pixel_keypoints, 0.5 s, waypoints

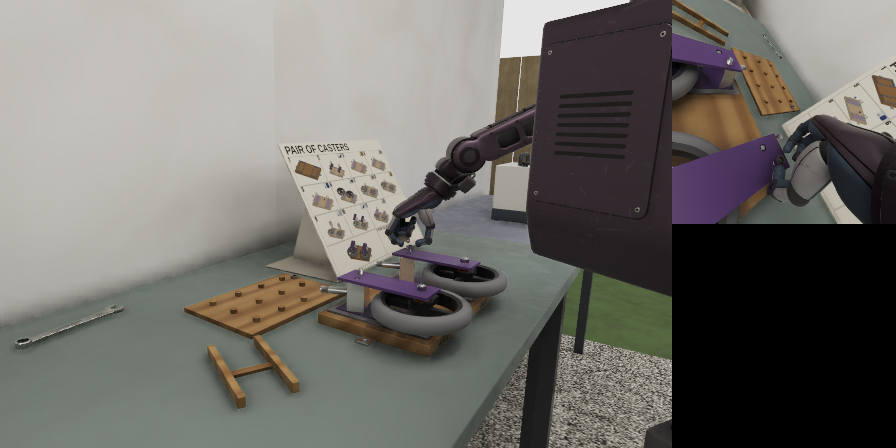R 141 45 889, 0 98 20, -99 -2 10, 11, tips 15 23 90, 15 56 92, 5 37 62, -9 34 55, -18 32 50. Base. Camera 307, 1 -98 -21

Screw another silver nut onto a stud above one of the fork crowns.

R574440498577533508565535487t500500500i500500500m500500501r500500500l500500500 B500500500
